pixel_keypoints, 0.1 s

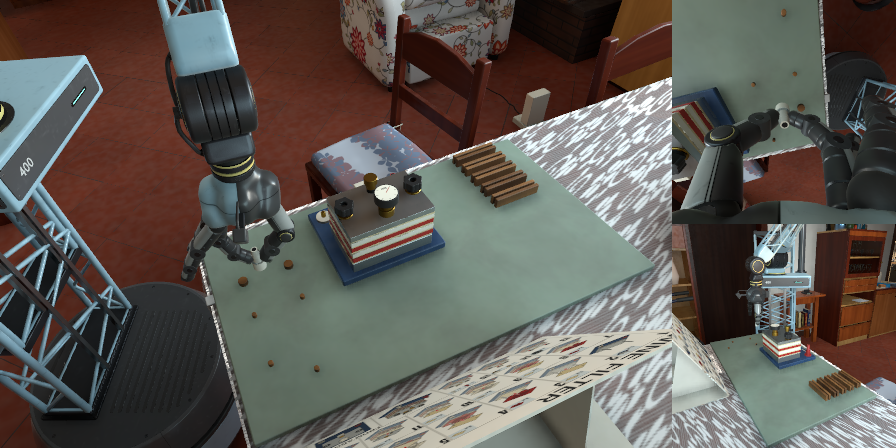R -132 46 762, 4 69 72, -99 10 -4, 7, tips 0 -17 175, 30 107 170, 0 13 177, -30 104 173. Base. Camera 709, -9 -68 -73

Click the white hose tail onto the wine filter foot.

R428414542444494537433498535t500527487i500492505m500459474r500504497 B500500500
